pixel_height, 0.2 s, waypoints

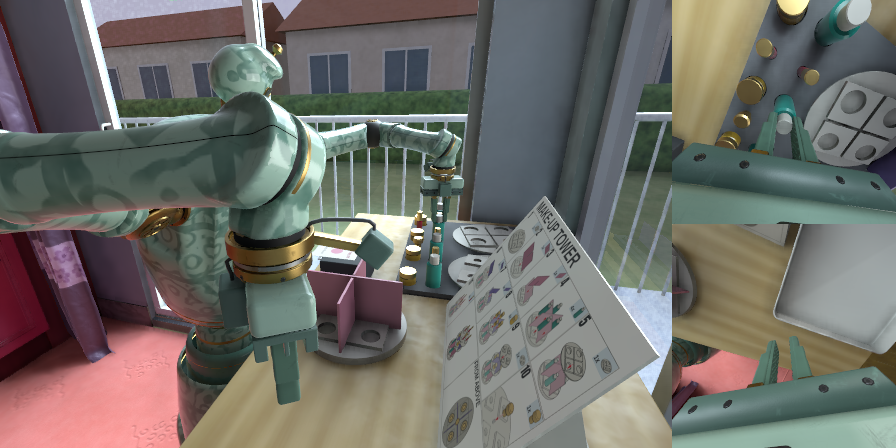R -56 257 258, 0 100 0, 26 0 -97, 17. L 291 378 981, 0 100 0, 100 0 -1, 20. Base. Camera 469, -1 37 93, 100 4 0

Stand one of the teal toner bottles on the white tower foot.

R285377212 L438207121500505500497 B500500500
